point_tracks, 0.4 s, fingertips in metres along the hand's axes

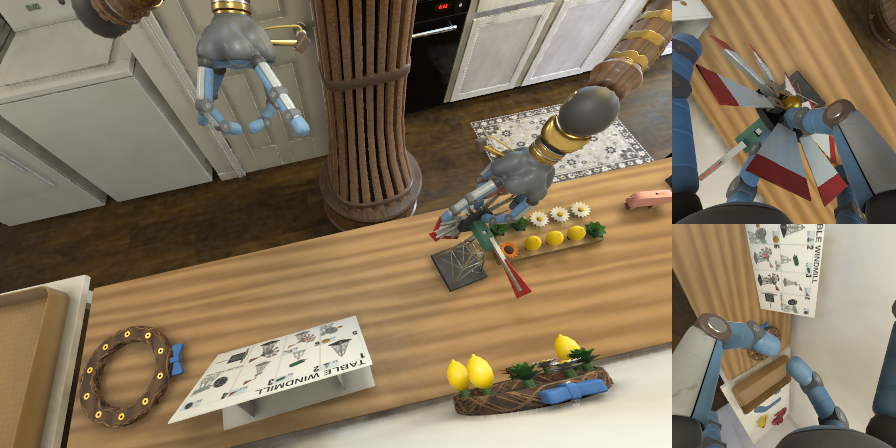R -164 -164 559, 1 92 38, -64 30 -71, 17, tips 0 -19 163, 146 0 158, 0 18 163, -146 0 157. L 358 -33 752, -27 57 78, -34 -81 48, 12, tips 0 15 176, 116 0 177, 0 -17 177, -116 0 177. Base. Camera 1754, -9 -46 -88
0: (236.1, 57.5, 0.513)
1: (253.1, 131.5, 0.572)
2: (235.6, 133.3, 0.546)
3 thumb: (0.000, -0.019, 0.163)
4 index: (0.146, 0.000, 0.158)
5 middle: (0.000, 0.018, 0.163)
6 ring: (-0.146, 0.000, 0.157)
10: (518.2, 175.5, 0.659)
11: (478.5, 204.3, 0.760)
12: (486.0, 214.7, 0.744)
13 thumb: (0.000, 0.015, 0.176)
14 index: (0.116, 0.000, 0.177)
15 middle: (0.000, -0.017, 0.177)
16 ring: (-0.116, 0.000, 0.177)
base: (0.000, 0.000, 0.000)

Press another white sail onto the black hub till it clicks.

0: (236.0, 57.4, 0.513)
1: (253.3, 131.4, 0.572)
2: (235.4, 133.3, 0.546)
5 middle: (0.000, 0.018, 0.162)
10: (518.5, 175.0, 0.658)
11: (478.1, 203.0, 0.760)
12: (486.8, 215.2, 0.742)
13 thumb: (0.000, 0.017, 0.176)
14 index: (0.116, 0.000, 0.176)
15 middle: (0.000, -0.020, 0.177)
16 ring: (-0.115, 0.000, 0.177)
